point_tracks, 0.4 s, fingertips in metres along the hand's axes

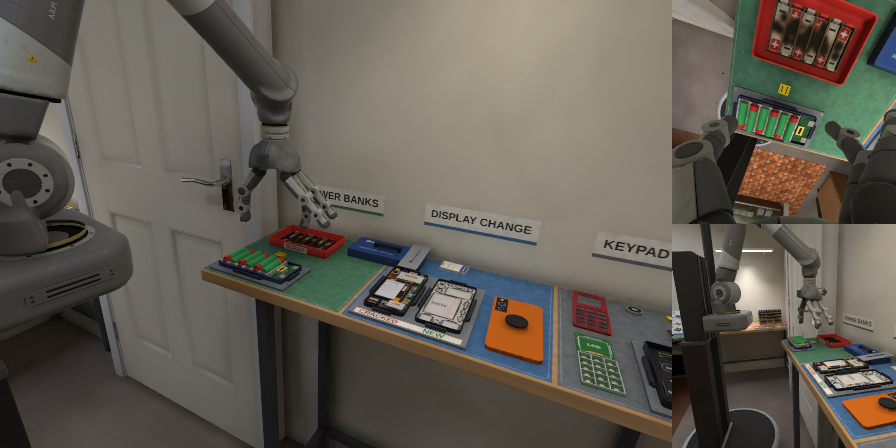R -138 -17 871, -4 94 34, 97 13 -22, 120, tips 0 -75 176, 30 125 156, 0 68 178, -30 125 157. Base. Camera 406, 2 -94 -35
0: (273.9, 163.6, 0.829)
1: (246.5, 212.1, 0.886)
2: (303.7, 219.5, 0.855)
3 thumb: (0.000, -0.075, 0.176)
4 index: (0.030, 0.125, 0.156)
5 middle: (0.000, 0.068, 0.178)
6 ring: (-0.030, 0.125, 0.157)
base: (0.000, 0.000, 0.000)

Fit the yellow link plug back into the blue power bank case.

0: (276.8, 172.6, 0.853)
1: (254.9, 225.6, 0.875)
2: (301.2, 220.4, 0.913)
3 thumb: (0.000, -0.063, 0.176)
4 index: (0.030, 0.124, 0.157)
5 middle: (0.000, 0.048, 0.178)
